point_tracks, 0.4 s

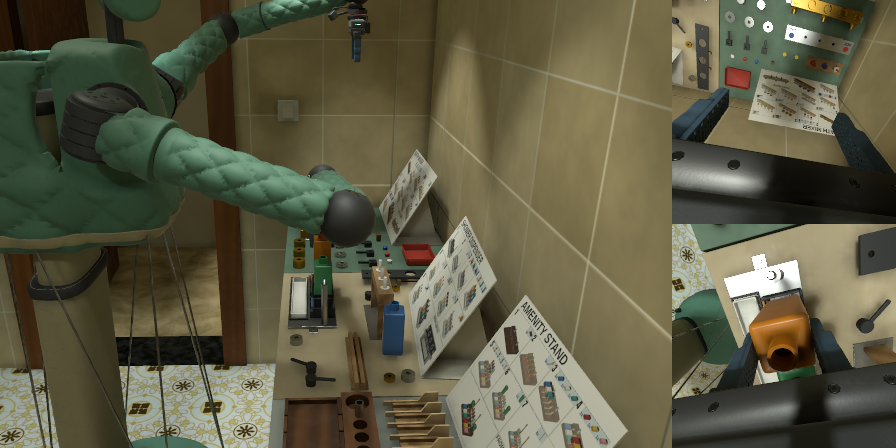R -42 57 1770, -2 88 47, 100 0 5, 52. L 68 -570 1997, -1 94 35, -4 -35 93, 110. Base. Camera 835, 1 -94 -35
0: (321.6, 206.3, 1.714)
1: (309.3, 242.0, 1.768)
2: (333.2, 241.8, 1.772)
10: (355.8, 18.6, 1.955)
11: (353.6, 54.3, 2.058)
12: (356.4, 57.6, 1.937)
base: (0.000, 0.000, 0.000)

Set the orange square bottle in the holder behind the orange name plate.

0: (321.9, 209.7, 1.716)
1: (311.4, 245.1, 1.771)
2: (331.9, 245.1, 1.774)
10: (355.8, 18.7, 1.955)
11: (353.5, 54.3, 2.058)
12: (356.4, 57.6, 1.937)
